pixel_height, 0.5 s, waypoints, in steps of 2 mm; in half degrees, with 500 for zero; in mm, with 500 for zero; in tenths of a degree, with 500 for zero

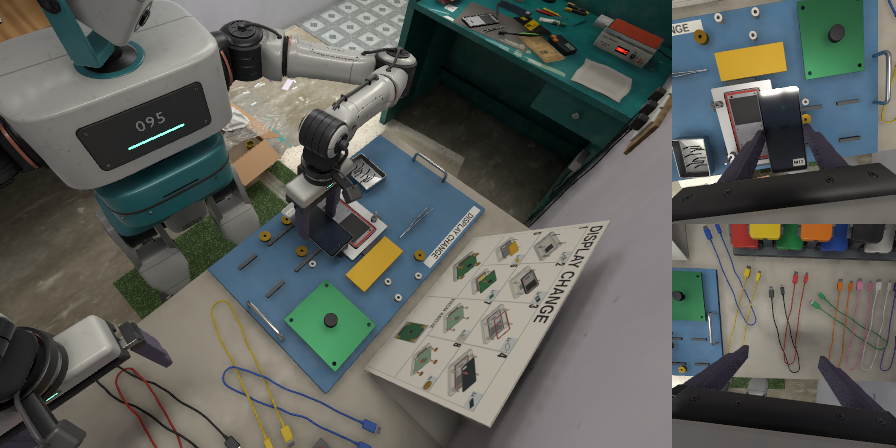R -253 540 49, 0 100 0, -76 0 -65, 128. L 13 654 398, 0 100 -1, -69 -1 -73, 72. Base. Camera 1598, 7 85 52, 100 -8 0

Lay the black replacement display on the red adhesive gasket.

R113391530500500500500 L342204470501499499497 B500500500
